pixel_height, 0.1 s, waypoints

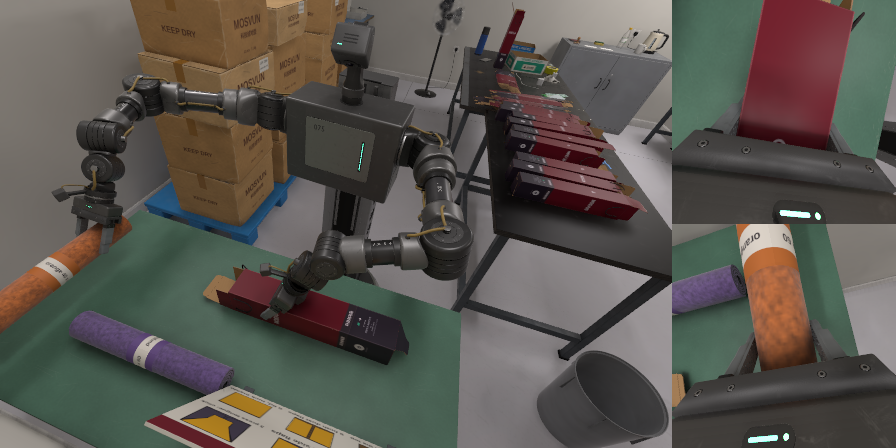R -593 658 571, -19 82 -54, -94 0 33, 68. L -103 742 481, -48 87 15, 31 0 95, 85. Base. Camera 786, 6 68 73, 100 -9 0

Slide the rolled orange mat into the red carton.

R098238149502471502490 L285299067501500500490 B500500500
